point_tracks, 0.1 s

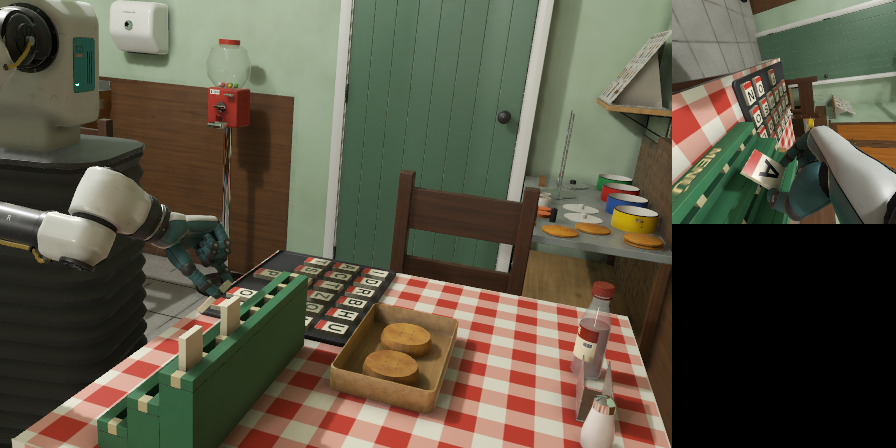R -180 91 913, 60 79 15, 22 -33 92, 19, tips 16 22 124, 15 67 125, 7 45 63, -10 42 56, -22 42 51. Base. Camera 498, 7 -95 -29
0: (170.2, 221.1, 0.896)
1: (214.6, 287.1, 0.895)
2: (224.6, 276.3, 0.931)
3: (0.016, 0.022, 0.124)
4: (0.015, 0.067, 0.125)
5: (0.007, 0.045, 0.063)
6: (-0.010, 0.042, 0.056)
7: (-0.022, 0.042, 0.051)
base: (0.000, 0.000, 0.000)

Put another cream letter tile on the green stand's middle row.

0: (147.3, 228.6, 0.846)
1: (204.3, 289.3, 0.841)
2: (211.3, 282.8, 0.863)
3: (0.016, 0.039, 0.120)
4: (0.017, 0.050, 0.121)
6: (-0.010, 0.042, 0.057)
